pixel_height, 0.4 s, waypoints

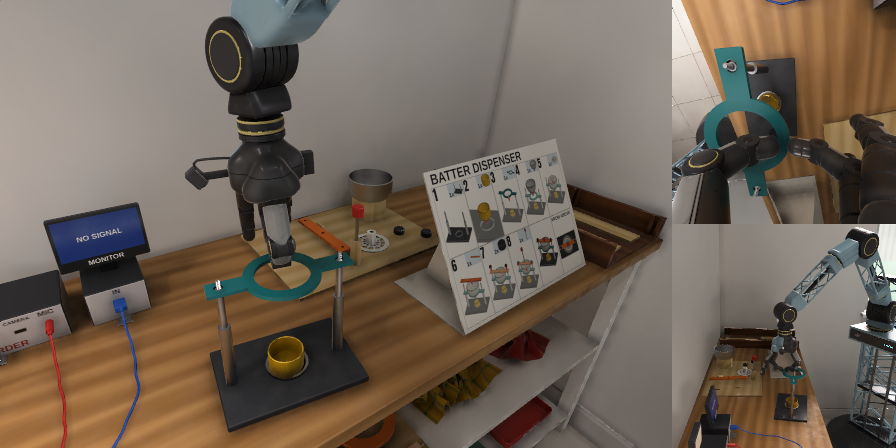R -82 327 509, 5 100 -2, -30 4 95, 8, tips 0 -17 157, 30 94 176, 0 14 161, -30 94 177. Camera 520, 1 47 88, 100 -2 0

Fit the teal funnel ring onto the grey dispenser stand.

R276258183499500500492t500505497i500499500m500495497r500499500
